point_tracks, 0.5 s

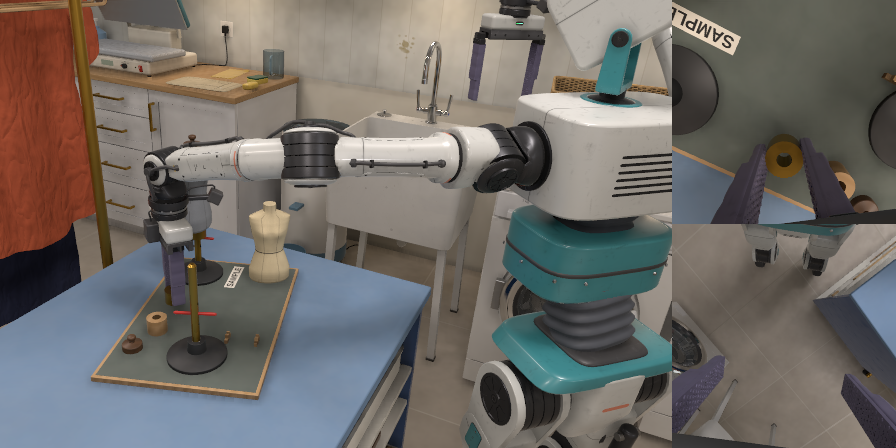R 366 -291 1290, -6 90 42, -94 9 -32, 128. L -311 133 1120, -6 91 42, 49 39 -78, 36. Base. Camera 662, 6 -90 -42
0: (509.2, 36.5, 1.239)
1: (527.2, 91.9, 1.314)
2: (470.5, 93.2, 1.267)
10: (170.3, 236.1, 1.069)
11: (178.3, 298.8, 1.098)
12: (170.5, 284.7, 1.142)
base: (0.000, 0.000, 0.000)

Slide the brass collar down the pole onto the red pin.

0: (509.6, 36.5, 1.239)
1: (527.6, 91.9, 1.313)
2: (470.8, 93.2, 1.266)
10: (177.6, 201.6, 0.959)
11: (187.0, 270.7, 0.993)
12: (177.0, 259.4, 1.026)
